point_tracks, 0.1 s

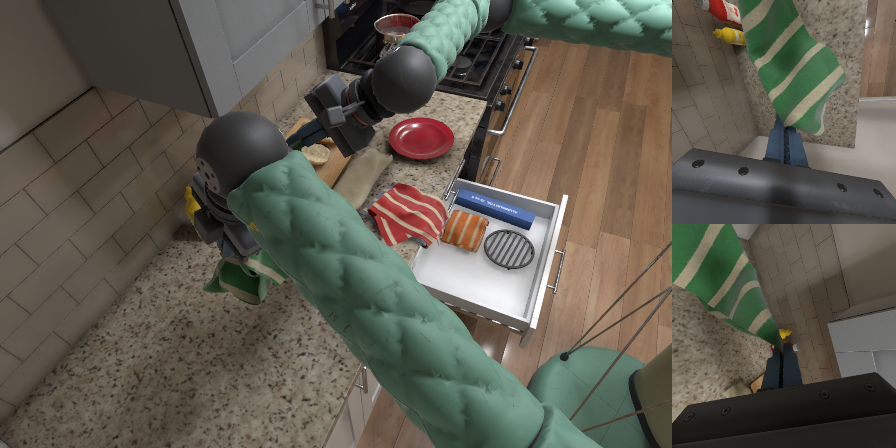R -65 -136 716, -76 29 59, -56 -75 -35, 2. L -149 28 601, -28 45 85, 61 77 -20, 3. Base. Camera 1366, -8 -64 -76
0: (352.5, 108.1, 0.645)
1: (299.7, 145.8, 0.720)
2: (291.8, 134.9, 0.712)
10: (234.5, 200.7, 0.499)
11: (231.7, 250.1, 0.598)
12: (222.3, 237.0, 0.603)
base: (0.000, 0.000, 0.000)

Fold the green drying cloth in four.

0: (352.4, 108.1, 0.646)
1: (299.2, 145.3, 0.720)
2: (292.1, 135.4, 0.713)
10: (234.4, 200.5, 0.499)
11: (231.1, 249.2, 0.599)
12: (222.6, 237.4, 0.603)
